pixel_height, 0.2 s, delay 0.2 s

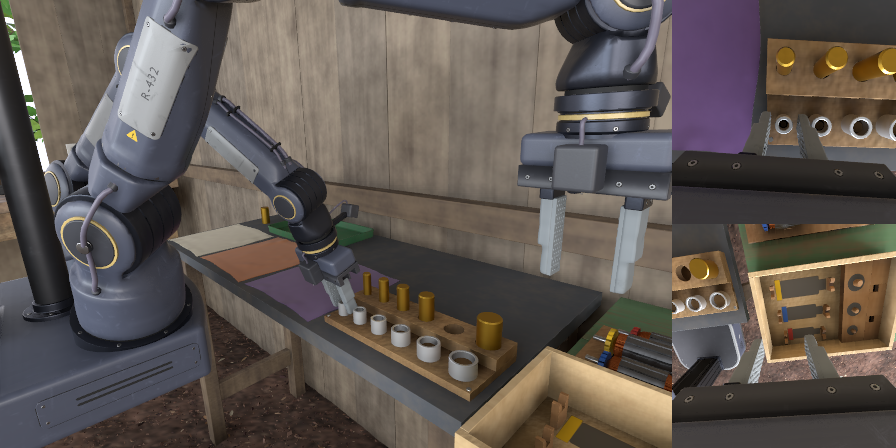R 217 144 334, 0 100 0, 61 0 -79, 47. L -5 323 653, 27 94 21, 62 0 -79, 30. Base. Camera 359, -2 26 97, 100 6 0

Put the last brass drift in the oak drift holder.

R583267214 L338267098
